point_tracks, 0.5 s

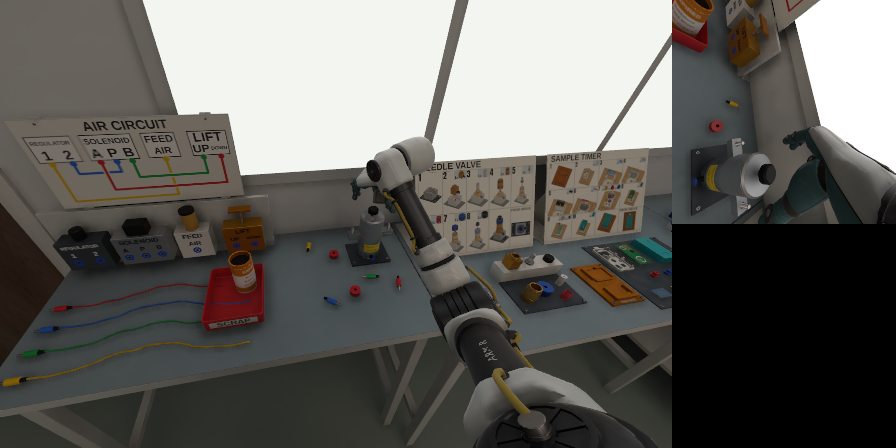R 104 -62 767, 21 53 82, -80 -39 46, 96, tips 15 -11 123, 24 105 125, 6 104 125, -10 40 66, -22 40 59. Base. Head -33 35. Camera 624, 3 -79 -62
0: (367.5, 170.9, 0.669)
1: (391.1, 208.4, 0.741)
2: (355.1, 193.4, 0.794)
3: (0.015, -0.011, 0.123)
4: (0.024, 0.105, 0.125)
5: (0.006, 0.104, 0.125)
6: (-0.010, 0.040, 0.066)
7: (-0.022, 0.040, 0.059)
base: (0.000, 0.000, 0.000)
head: (-0.574, 0.613)

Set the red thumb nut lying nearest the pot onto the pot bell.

0: (367.9, 169.0, 0.666)
1: (391.6, 206.8, 0.737)
2: (355.5, 191.9, 0.791)
3: (0.015, -0.011, 0.124)
4: (0.021, 0.104, 0.125)
5: (0.005, 0.089, 0.124)
7: (-0.021, 0.039, 0.060)
